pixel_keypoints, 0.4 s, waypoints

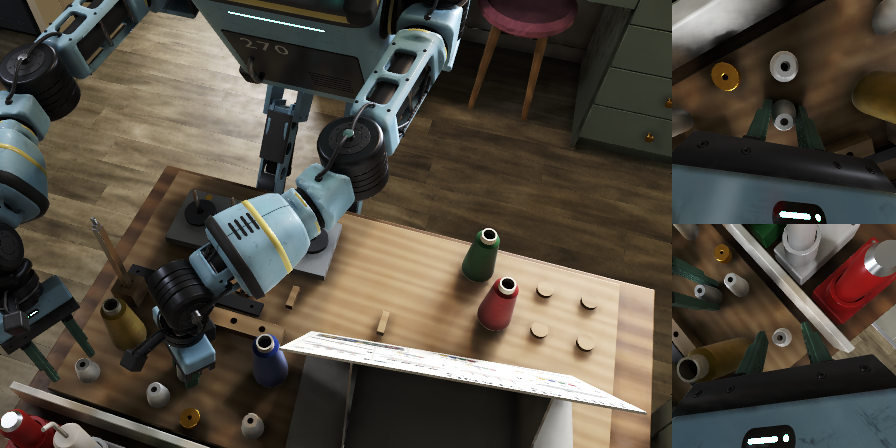R -401 206 945, 34 81 49, -74 55 -39, 48. L -238 230 991, -15 65 74, -56 -67 48, 33. Base. Camera 966, 0 -58 -81

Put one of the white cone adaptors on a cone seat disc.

R189613500255681500214723500 L348648495346702487352717503 B500500500
